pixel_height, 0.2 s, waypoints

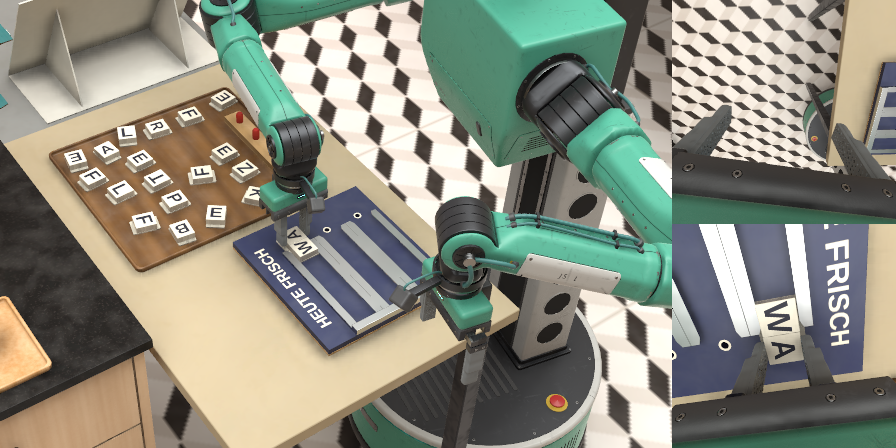R -20 1379 1402, 0 100 0, -82 0 -58, 37. L 200 1169 984, 1 100 0, -40 0 92, 110. Base. Camera 1421, 3 69 72, 100 -4 0

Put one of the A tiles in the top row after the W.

R299240041500500500491 L447342252 B500500500
